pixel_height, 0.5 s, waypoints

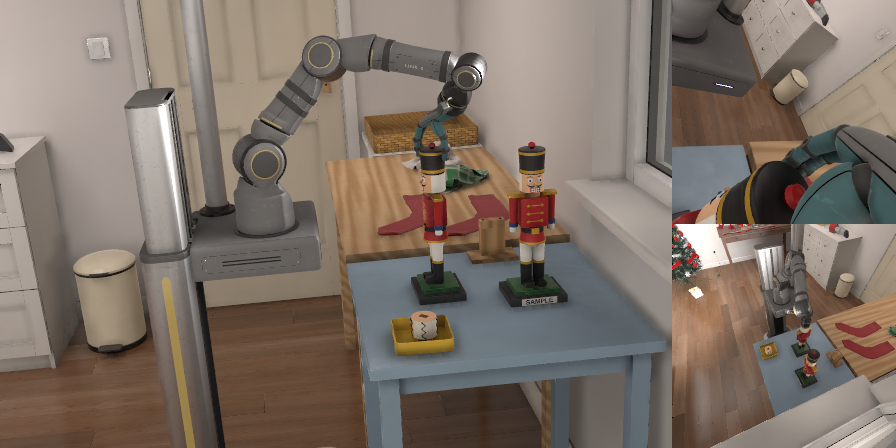R 178 483 1871, 0 100 0, -65 0 76, 62, tips 12 2 104, 18 76 105, 3 76 105. Base. Camera 822, -2 32 95, 100 8 0

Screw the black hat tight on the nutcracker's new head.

R431153339500498500488t500507500i500495500m500495500 B500500500
